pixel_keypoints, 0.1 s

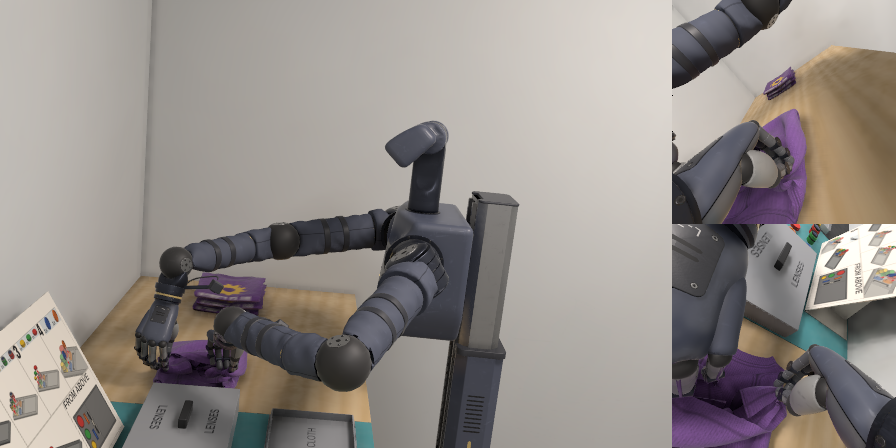R -378 306 1684, -9 87 48, -23 45 -86, 0, tips 14 43 123, 22 53 126, 4 52 124, -13 53 122, -28 54 110. L -230 316 1703, -10 87 49, 19 50 -85, 0, tips 15 -46 123, 22 -53 126, 4 -55 125, -13 -53 122, -29 -54 110. Base. Camera 1536, 9 -97 -21

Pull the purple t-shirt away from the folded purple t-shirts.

R328640500333697507323717491t501479502i499517500m501519501r500514500l500515499 L398646500398722492396701505t501521502i501483500m500489500r500484499l501483499 B500500500
